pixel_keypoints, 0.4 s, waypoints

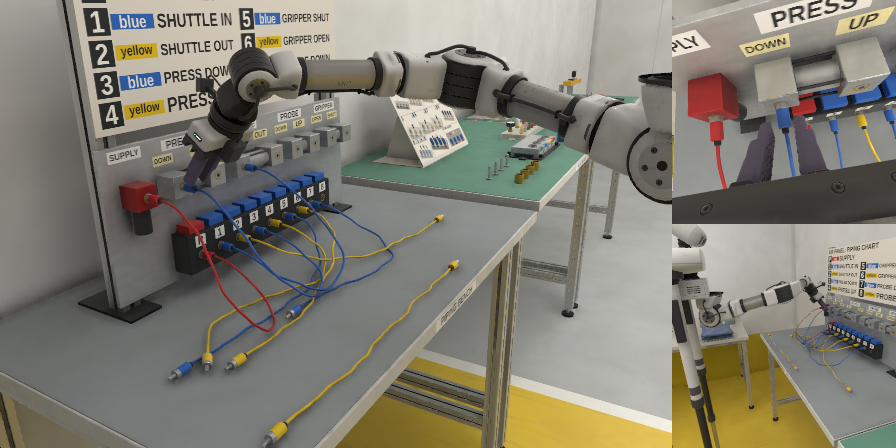R -242 -84 1008, -52 64 57, 52 -29 80, 22. Base. Camera 488, -3 -94 -33

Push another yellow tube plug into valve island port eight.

R434355489401431506420424500 B500500500
